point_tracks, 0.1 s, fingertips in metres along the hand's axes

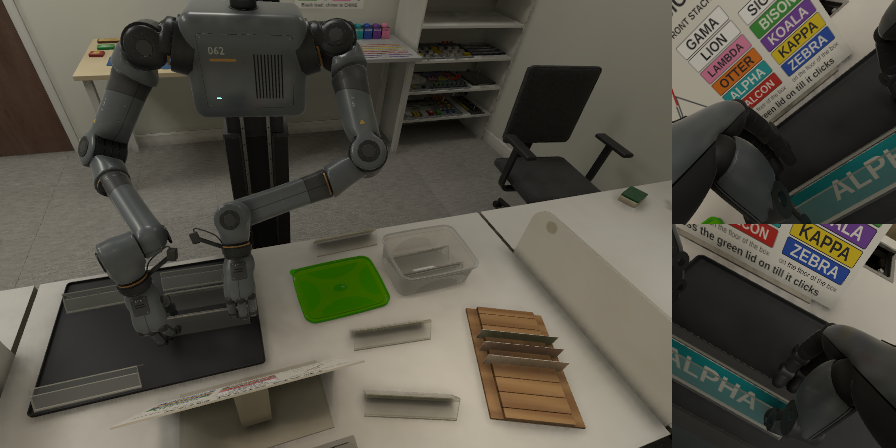R -386 232 854, 5 42 91, 22 88 -42, 25, tips 17 25 123, 25 63 124, 6 69 124, -13 41 62. L -233 199 860, -8 71 70, -26 -69 68, 60, tips 17 15 121, 25 -61 125, 6 -62 125, -14 -62 121. Base. Camera 814, 7 -73 -68
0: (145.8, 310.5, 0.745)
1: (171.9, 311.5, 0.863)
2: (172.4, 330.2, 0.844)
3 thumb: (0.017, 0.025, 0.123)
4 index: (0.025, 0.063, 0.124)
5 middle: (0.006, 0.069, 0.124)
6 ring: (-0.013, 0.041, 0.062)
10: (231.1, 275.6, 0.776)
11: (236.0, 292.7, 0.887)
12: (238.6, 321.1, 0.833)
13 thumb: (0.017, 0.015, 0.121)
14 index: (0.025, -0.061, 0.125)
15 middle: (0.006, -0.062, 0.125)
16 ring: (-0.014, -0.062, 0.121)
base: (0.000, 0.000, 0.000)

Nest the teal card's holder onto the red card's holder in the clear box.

0: (145.6, 316.4, 0.738)
1: (171.4, 315.2, 0.856)
2: (172.1, 328.0, 0.845)
3 thumb: (0.018, 0.032, 0.122)
4 index: (0.025, 0.060, 0.124)
5 middle: (0.006, 0.066, 0.124)
6 ring: (-0.013, 0.041, 0.061)
10: (231.1, 275.7, 0.776)
11: (236.0, 292.8, 0.887)
12: (238.6, 321.1, 0.833)
14 index: (0.025, -0.062, 0.125)
16 ring: (-0.014, -0.063, 0.121)
